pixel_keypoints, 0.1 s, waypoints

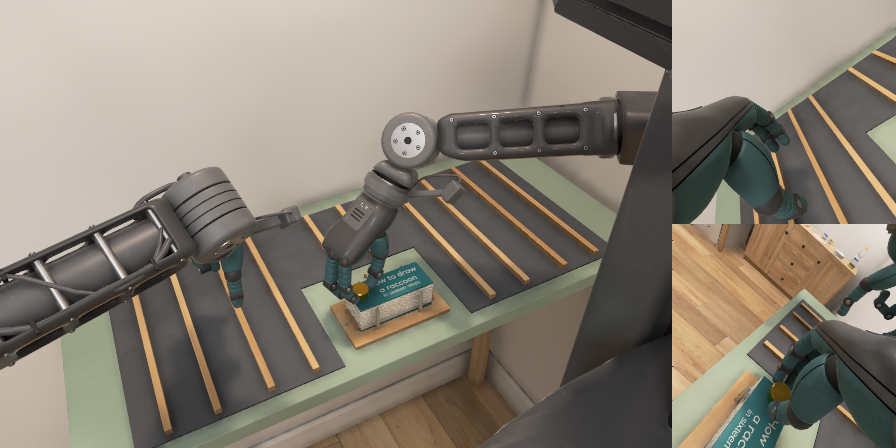R 34 91 795, 6 77 64, -82 40 -41, 19, tips 15 28 124, 24 62 125, 7 63 125, -10 43 56. L -145 74 746, 5 76 65, 42 58 -70, 61, tips 15 -9 124, 24 -85 125, 6 -85 125, -10 -40 66. Base. Camera 1469, -6 -77 -63

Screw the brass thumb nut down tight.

R520498499531591491514595510t501510498i499496499m500493498r500499502 L375477501402612498384551503t500500500i500500499m500500500r500500500 B500500500
